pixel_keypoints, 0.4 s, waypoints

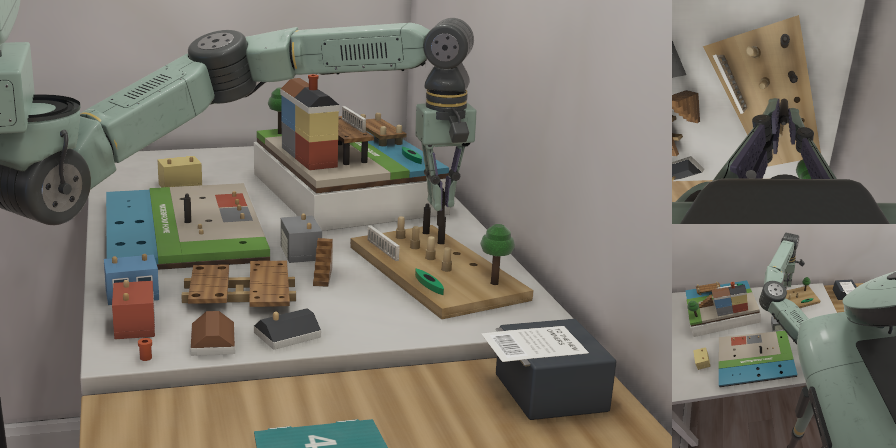R 170 -45 1615, 0 93 36, 98 -6 17, 11. Base. Camera 645, 2 -93 -36

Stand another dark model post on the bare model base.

R520326521510432520526431520 B500500500
